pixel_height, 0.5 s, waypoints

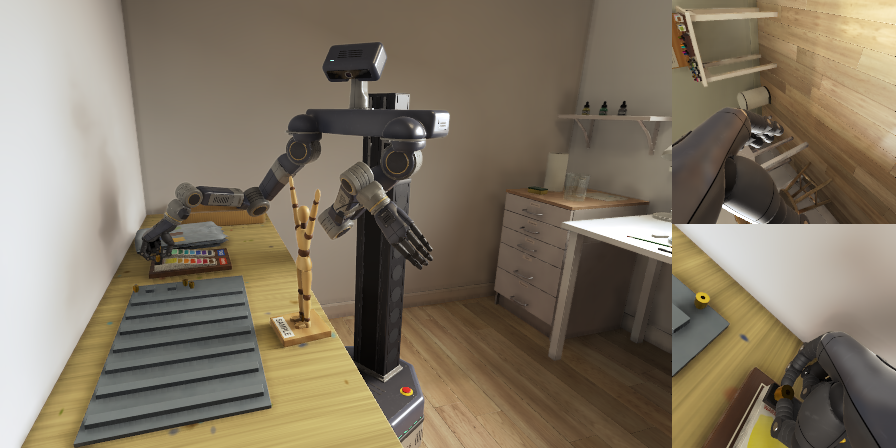R -576 483 1246, 0 100 0, -91 0 -41, 3, tips 15 35 106, 19 59 108, 7 45 63, -10 43 56, -22 42 51. L 205 348 993, 69 65 31, -14 -29 95, 96, tips 15 12 123, 21 -106 124, 4 -106 125, -13 -107 122, -28 -104 102. Base. Camera 533, 0 27 96, 100 -1 0

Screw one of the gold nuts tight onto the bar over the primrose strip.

R157259050500522500498t507522485i504478484m500499500r500500500l500500500 L413249186 B501501500
